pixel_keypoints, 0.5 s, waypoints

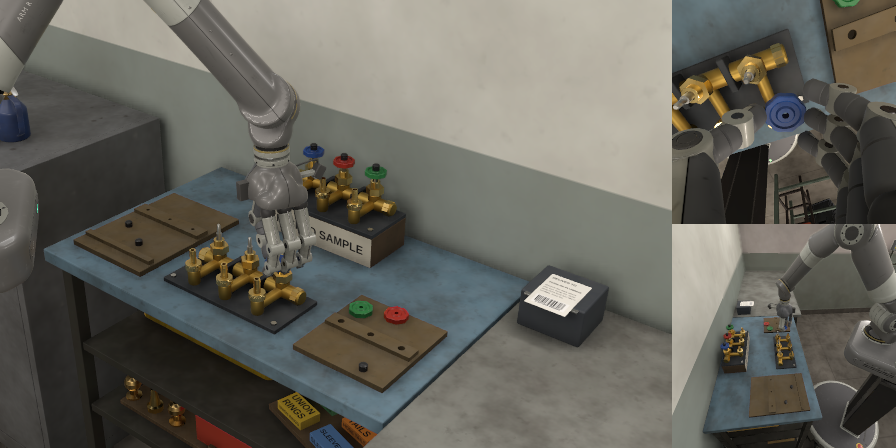R -104 53 1554, 1 90 44, 51 37 -77, 38, tips 0 -30 176, 30 27 178, 0 31 178, -30 27 178. Base. Camera 917, 2 -88 -48

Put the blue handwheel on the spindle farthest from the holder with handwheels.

R397399547396483542406496550t500502500i500500500m500495499r500500500 B500500500
